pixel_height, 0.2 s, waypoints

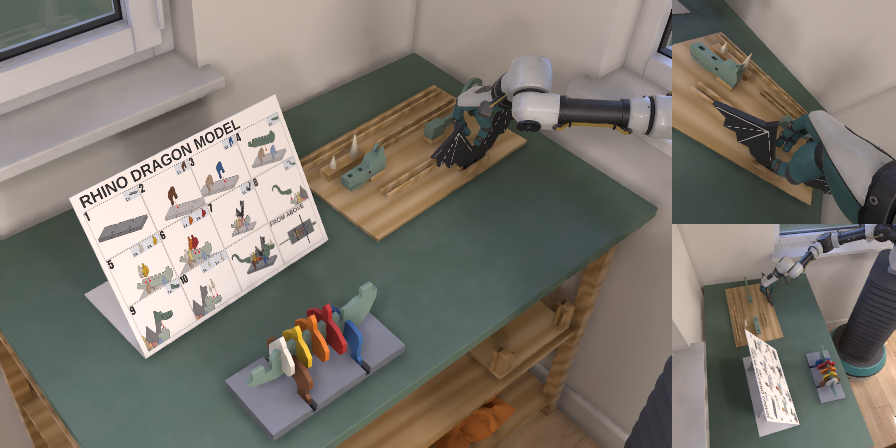R 311 1048 1349, 6 100 6, -69 0 73, 18, tips 15 30 124, 24 63 125, 6 63 125, -10 40 66, -21 39 59. Base. Camera 1152, 2 70 72, 100 -3 0

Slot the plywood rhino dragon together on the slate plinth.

R469137096500500500501t500500500i500500500m500500500r500499500l500500500
